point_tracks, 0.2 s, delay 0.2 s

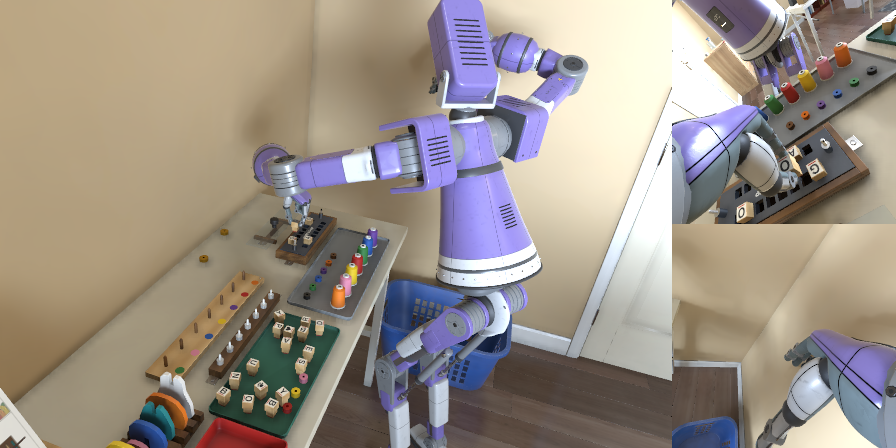R 385 -461 1822, -8 87 49, -59 -43 68, 96, tips 15 -12 123, 21 106 124, 4 106 125, -13 107 122. L -127 -7 1640, -8 87 48, -94 -22 25, 8, tips 15 -29 124, 16 -61 126, 7 -45 63, -10 -42 56. Base. Camera 893, 8 -87 -48
0: (449.4, 59.0, 1.763)
1: (455.3, 97.9, 1.782)
2: (431.3, 89.4, 1.861)
3: (0.015, -0.012, 0.123)
4: (0.021, 0.106, 0.124)
5: (0.004, 0.106, 0.125)
6: (-0.013, 0.107, 0.122)
10: (297.0, 186.9, 1.582)
11: (291.4, 219.9, 1.644)
12: (299.6, 221.8, 1.637)
13: (0.015, -0.029, 0.124)
14: (0.016, -0.061, 0.126)
15: (0.007, -0.045, 0.063)
16: (-0.010, -0.042, 0.056)
base: (0.000, 0.000, 0.000)

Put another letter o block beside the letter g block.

0: (449.4, 59.0, 1.764)
1: (455.3, 97.9, 1.783)
2: (431.3, 89.4, 1.861)
10: (296.9, 194.7, 1.594)
11: (292.5, 227.4, 1.655)
12: (298.2, 228.8, 1.650)
13: (0.017, -0.047, 0.119)
14: (0.019, -0.043, 0.119)
